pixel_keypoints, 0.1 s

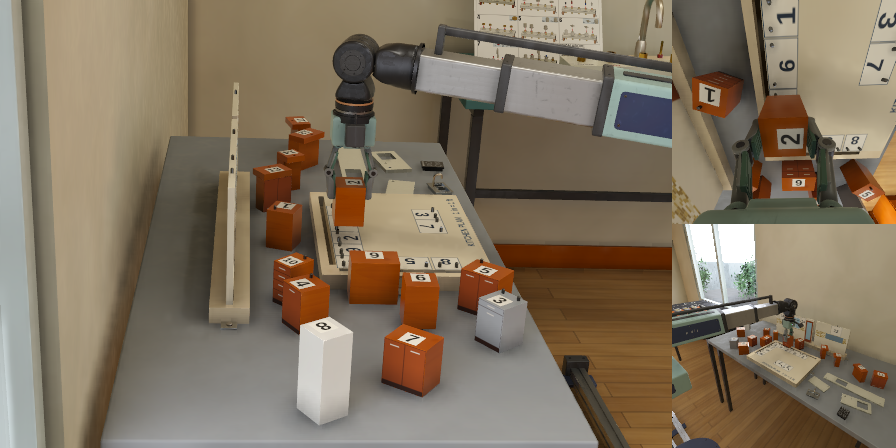R 22 -58 1861, -5 93 37, 100 2 9, 49. Camera 717, 5 -93 -37

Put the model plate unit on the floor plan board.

R516351501495451501529452501
